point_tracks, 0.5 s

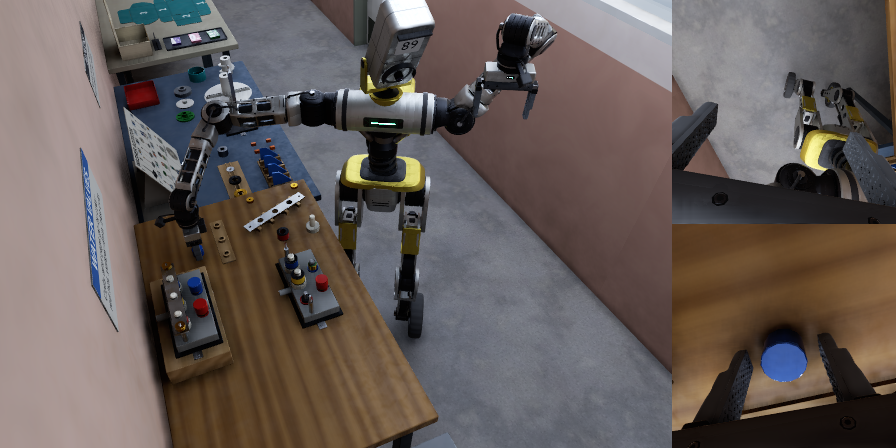R -443 82 1675, 3 72 69, -33 -65 69, 58. L 408 -277 1297, 2 72 70, -99 -8 11, 110. Base. Camera 2097, -3 -72 -70
0: (188.0, 221.6, 1.591)
1: (198.2, 257.1, 1.648)
2: (194.6, 240.5, 1.701)
10: (509.7, 66.1, 1.213)
11: (472.8, 109.6, 1.304)
12: (526.7, 112.4, 1.289)
base: (0.000, 0.000, 0.000)

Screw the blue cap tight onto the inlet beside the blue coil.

0: (188.0, 221.6, 1.591)
1: (197.6, 253.9, 1.658)
2: (195.2, 243.5, 1.691)
10: (509.7, 66.1, 1.213)
11: (472.8, 109.5, 1.304)
12: (526.7, 112.3, 1.289)
